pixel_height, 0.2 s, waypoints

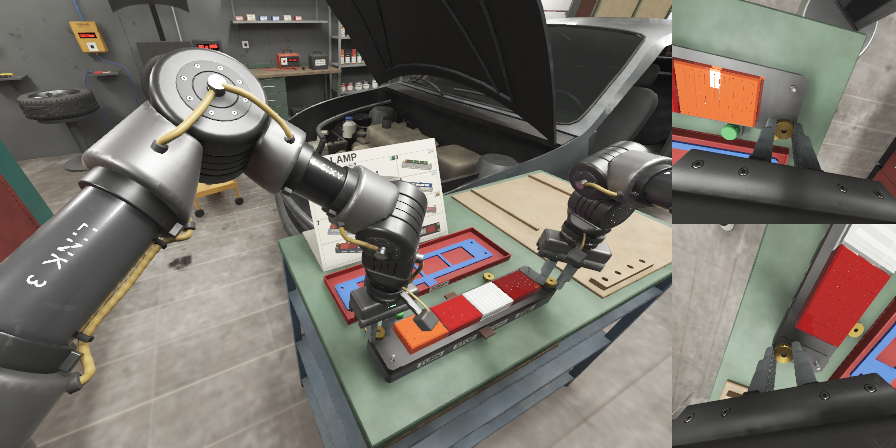R 497 490 451, 0 100 0, -89 0 45, 23. L 83 490 320, 0 100 0, -92 0 -40, 23. Base. Camera 556, 0 59 81, 100 0 0

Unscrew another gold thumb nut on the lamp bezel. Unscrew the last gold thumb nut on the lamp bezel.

R550280066500386500477 L377331065500386500477 B500500500
